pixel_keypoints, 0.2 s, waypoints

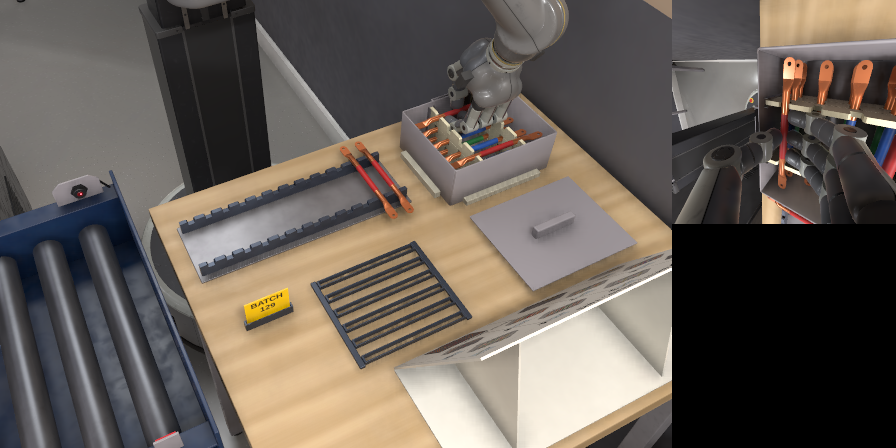R 231 -213 1238, -19 29 94, 41 89 -19, 4, tips 0 -14 175, 30 13 177, 0 13 178, -30 13 177. Base. Camera 1714, -1 -66 -75

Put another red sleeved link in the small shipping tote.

R650279502622321502626334502t500512495i500493497m500492497r500493497 B500500500
